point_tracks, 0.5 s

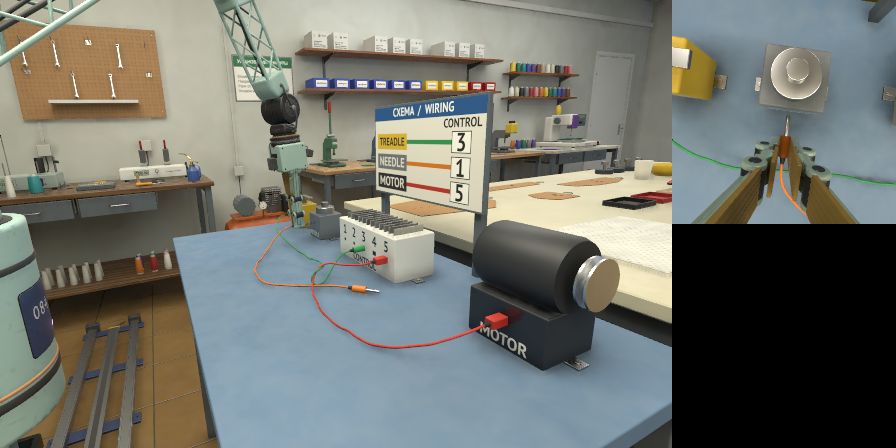R -123 -13 1186, 12 95 28, 44 20 -88, 13. Camera 334, -4 -97 -24
0: (290.6, 181.9, 1.152)
1: (294.5, 218.1, 1.200)
2: (298.1, 220.1, 1.171)

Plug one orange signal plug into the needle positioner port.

0: (296.5, 181.3, 1.160)
1: (300.8, 217.7, 1.202)
2: (303.0, 218.9, 1.185)
